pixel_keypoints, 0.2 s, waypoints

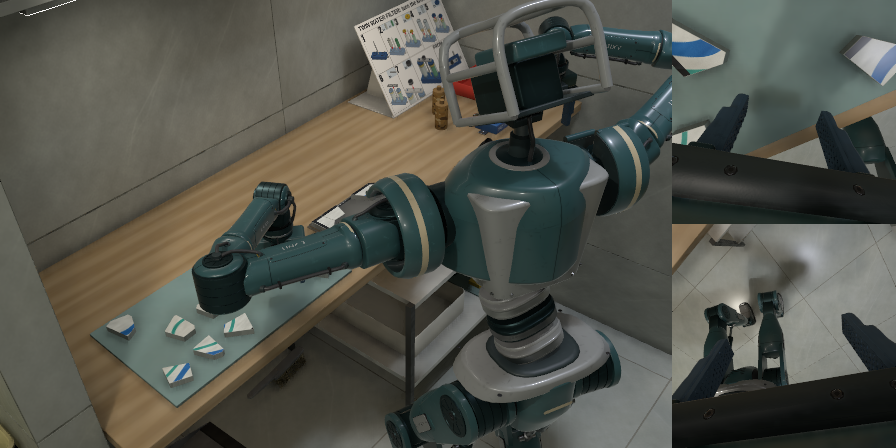R 460 -218 1550, 6 81 59, 93 -26 27, 110. L -113 116 1501, 6 80 59, 99 -11 5, 69. Base. Camera 1033, -6 -80 -59

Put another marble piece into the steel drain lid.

R711277500680362500729342500 L403556459431615465390631456 B499500500
